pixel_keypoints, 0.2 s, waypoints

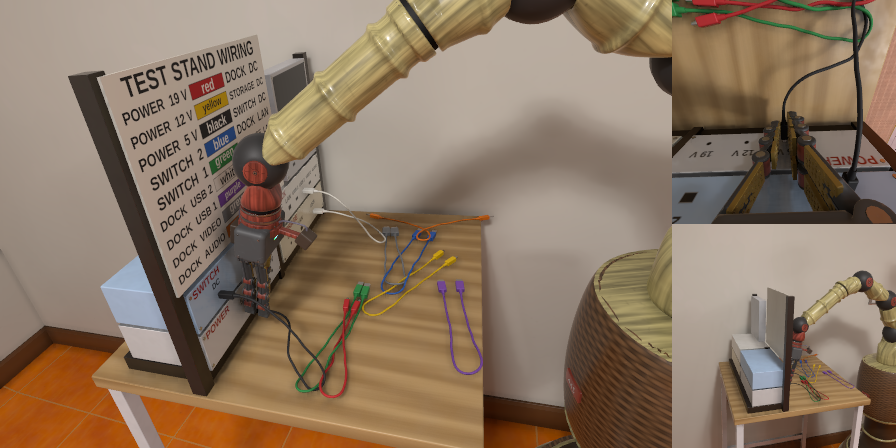R -138 142 764, -10 84 53, -27 49 -83, 10. Base. Camera 549, -10 -87 -48

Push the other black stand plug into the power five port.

R421534501422608496418619507 B500500500
